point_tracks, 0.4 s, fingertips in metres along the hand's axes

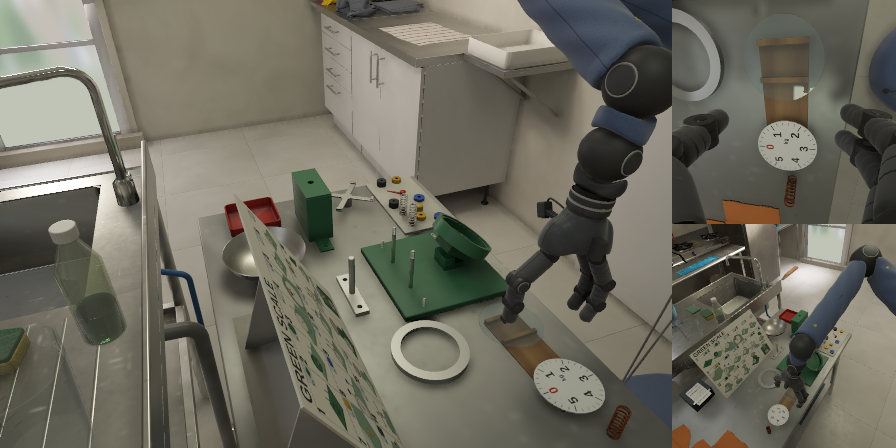R 340 135 780, -11 87 47, 96 -3 28, 113, tips 0 -68 177, 15 67 178, -15 67 178. Base. Camera 650, -3 -83 -55
0: (572.2, 243.3, 0.723)
1: (511.3, 310.6, 0.762)
2: (580.8, 303.9, 0.798)
3 thumb: (0.000, -0.068, 0.177)
4 index: (0.015, 0.067, 0.178)
5 middle: (-0.015, 0.067, 0.178)
base: (0.000, 0.000, 0.000)

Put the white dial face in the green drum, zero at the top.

0: (596.0, 290.3, 0.668)
1: (537.1, 363.5, 0.713)
2: (608.3, 340.8, 0.750)
5 middle: (-0.015, 0.066, 0.178)
